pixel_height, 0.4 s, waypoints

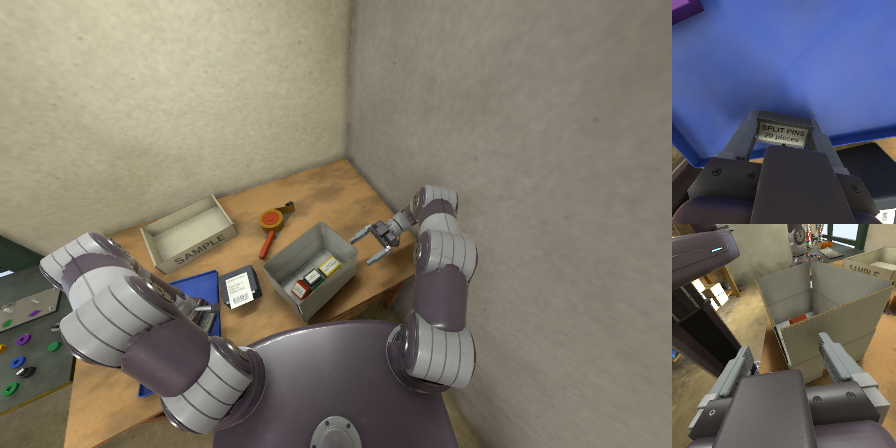R 91 701 407, -82 28 -50, -51 4 86, 94. L -456 850 205, 0 100 -1, 9 1 100, 67. Base. Camera 868, 0 80 60, 100 0 0

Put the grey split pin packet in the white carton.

R361250167 L203320031500500500498 B500500500
